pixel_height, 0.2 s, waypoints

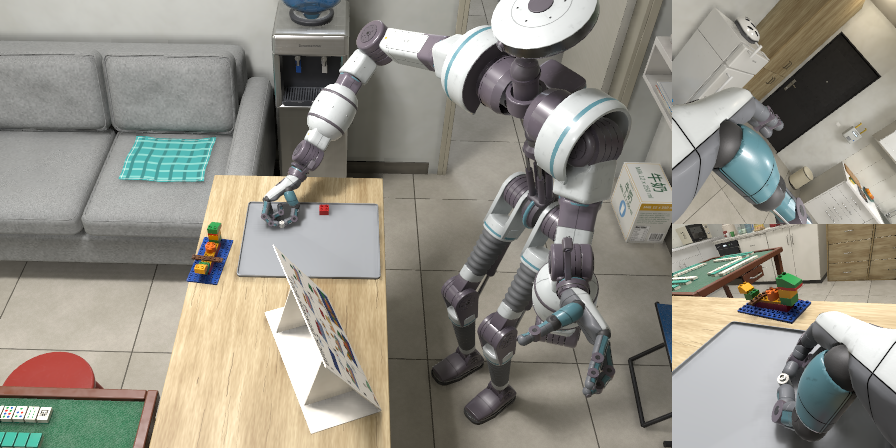R -171 1604 1698, 12 74 -67, -98 1 -18, 2, tips 24 43 133, 27 73 135, 9 56 79. L 416 1091 795, -71 16 -69, -70 0 72, 119, tips 21 14 152, 30 -130 154, 6 -130 154. Base. Camera 1616, 0 68 73, 100 0 0

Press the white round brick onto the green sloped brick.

R281227008494501499498t501502500i501497499m500500500 L557360524500500500500t500500500i500500500m500500500 B500500500
